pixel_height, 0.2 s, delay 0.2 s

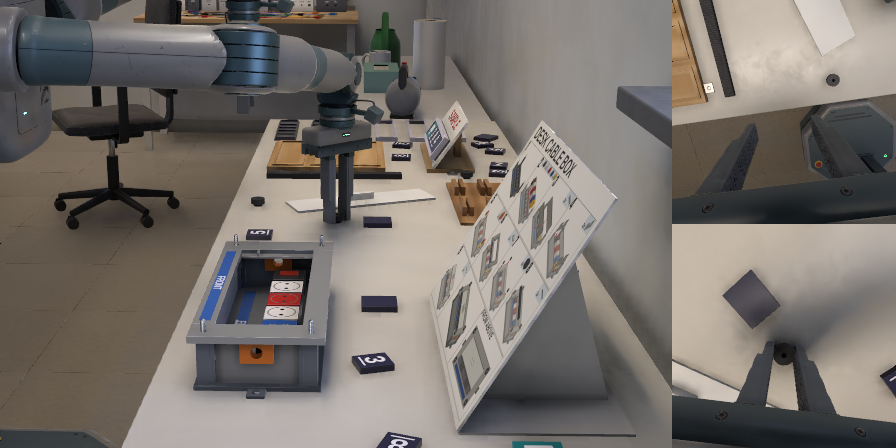R 4 519 1832, 0 100 -1, -75 0 -66, 25. L -178 355 2056, 0 100 0, -2 0 -100, 70. Base. Camera 533, 0 28 96, 100 0 0

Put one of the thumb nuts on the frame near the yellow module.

R335197048500501500475 L245103179500500500500 B500500500
